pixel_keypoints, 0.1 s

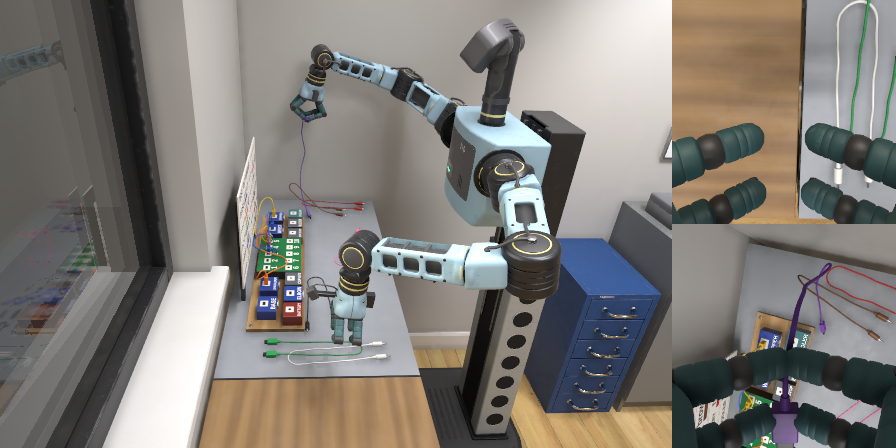R -110 -355 1677, -30 81 50, 92 10 38, 0, tips 19 -3 109, 19 7 109, -19 13 108, -19 -12 108. L 13 244 1046, -16 87 47, -6 -48 88, 20, tips 19 18 109, 19 -18 109, -19 -18 109, -19 18 109. Base. Camera 854, 4 -88 -48

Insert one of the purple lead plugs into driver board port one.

R478275486465325487470326487t500513488i500481482m500483485r500517485 L514601500504658503506680497t500500500i500500500m500500500r500500500 B500500500
